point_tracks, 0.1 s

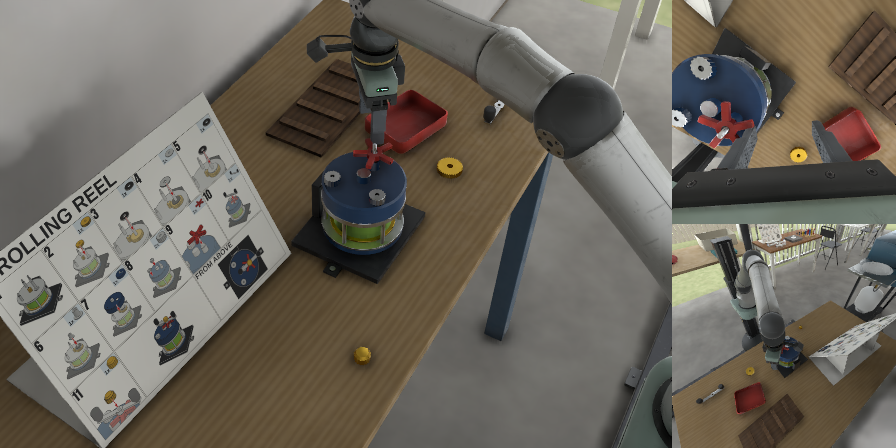R 57 -164 1371, 0 68 73, -20 -72 67, 68. Camera 1056, 1 -68 -74
0: (373.2, 58.2, 1.283)
1: (376.9, 138.1, 1.341)
2: (364.6, 102.8, 1.400)

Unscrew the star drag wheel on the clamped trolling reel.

0: (359.5, 60.3, 1.279)
1: (363.3, 140.2, 1.338)
2: (352.5, 104.4, 1.396)
